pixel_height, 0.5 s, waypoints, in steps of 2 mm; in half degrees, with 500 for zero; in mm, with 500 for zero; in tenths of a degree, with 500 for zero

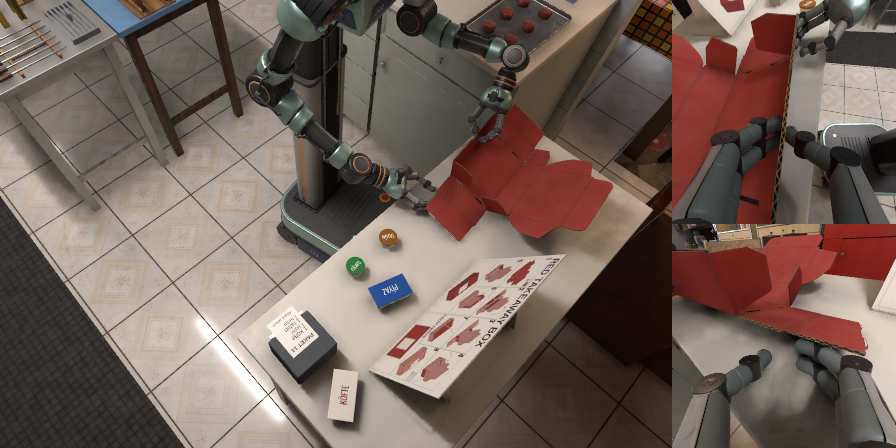R 285 1159 752, 92 37 -11, -12 0 -99, 26, tips 0 -22 145, 12 21 146, -12 21 146. L 435 1109 920, -34 70 -63, -81 12 57, 0, tips 0 7 142, 12 -7 144, -12 -8 145. Base. Camera 2024, 1 87 49, 100 -1 0

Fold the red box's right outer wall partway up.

R446203432500500500504t500497500i500504500m500503500 L478137457500500500500t500481489i500518490m500518491 B500500500
